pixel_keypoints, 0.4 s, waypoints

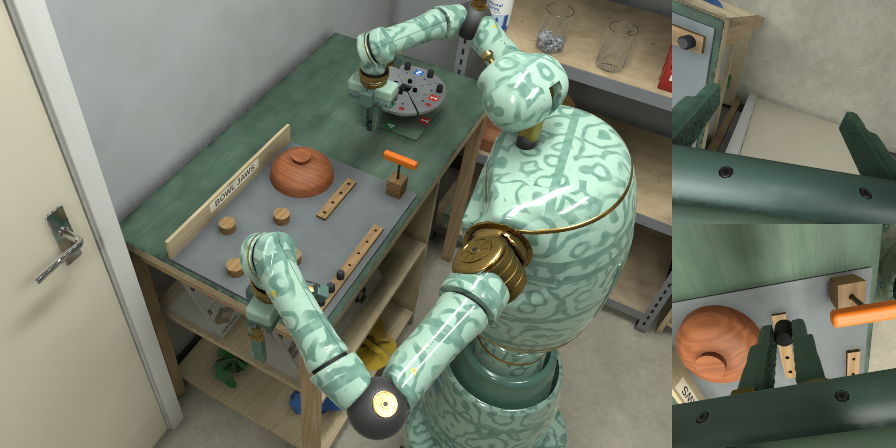R 85 -249 1587, -2 68 73, 89 35 -30, 16. L -111 194 1192, -1 68 73, -39 67 -63, 110. Base. Camera 1178, 2 -68 -74

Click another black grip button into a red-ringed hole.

R543234565537292560544296564 L436596500423697500454616500 B500500500
